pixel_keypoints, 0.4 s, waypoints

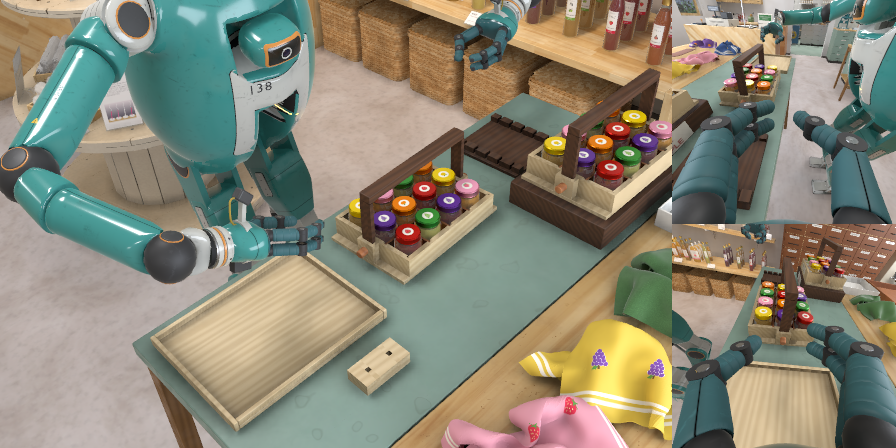R -55 5 1172, 75 -18 64, 66 26 -70, 50, tips 0 -34 146, 12 33 147, -12 33 146. L 272 -343 1522, -62 70 -36, -75 -38 54, 20, tips 0 19 145, 12 -18 147, -12 -18 147. Base. Camera 1711, -8 -76 -65

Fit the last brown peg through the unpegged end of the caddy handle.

done
